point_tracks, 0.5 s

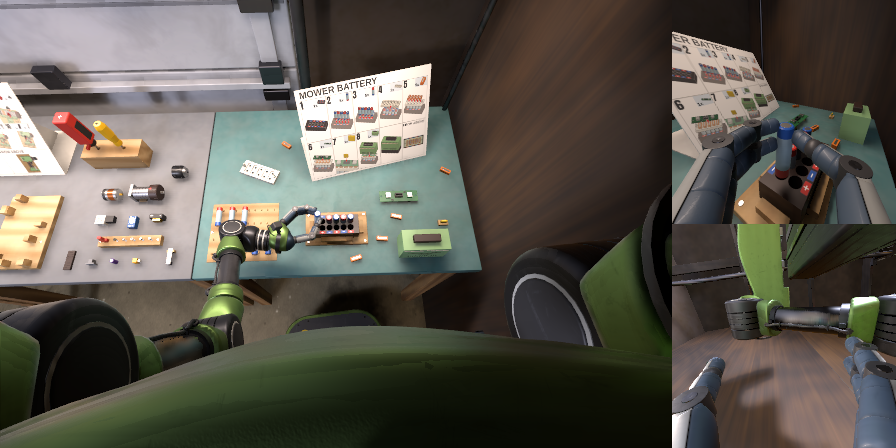R 229 248 459, 3 -25 -97, 9 97 -24, 126, tips 0 -75 146, 12 74 147, -12 74 147. L -62 -23 886, 83 -51 24, 56 79 -25, 12, tips 0 16 144, 12 -13 146, -12 -13 146. Base. Head -7 68. Camera 1794, 0 -37 -93
0: (454.1, 370.4, 0.576)
1: (476.9, 336.6, 0.477)
2: (497.9, 443.2, 0.442)
3: (0.000, -0.075, 0.146)
4: (0.012, 0.074, 0.147)
5: (-0.012, 0.074, 0.147)
10: (277.9, 236.7, 0.858)
11: (316.8, 219.4, 0.882)
12: (310.8, 210.8, 0.890)
13: (0.000, 0.016, 0.144)
14: (0.012, -0.013, 0.146)
15: (-0.012, -0.013, 0.146)
base: (0.000, 0.000, 0.000)
head: (-0.120, 1.191)

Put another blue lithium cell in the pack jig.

0: (454.1, 370.1, 0.576)
1: (476.8, 336.2, 0.478)
2: (497.8, 442.8, 0.442)
10: (284.3, 237.6, 0.873)
11: (320.4, 217.2, 0.898)
12: (316.5, 212.2, 0.904)
13: (0.000, 0.007, 0.141)
14: (0.012, -0.006, 0.144)
15: (-0.012, -0.003, 0.142)
head: (-0.121, 1.189)
